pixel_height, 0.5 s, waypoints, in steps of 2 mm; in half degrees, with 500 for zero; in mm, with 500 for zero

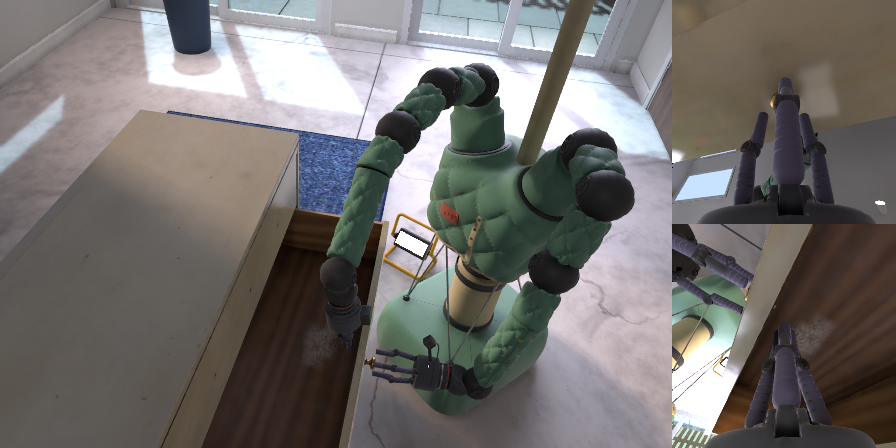R 82 1094 757, 15 99 -4, -65 7 -75, 2. L 161 1152 741, -98 0 19, -19 16 -97, 48. Camera 1692, 3 68 73, 100 -5 0

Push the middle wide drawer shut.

R356307370500500499524 L385338286595501481500
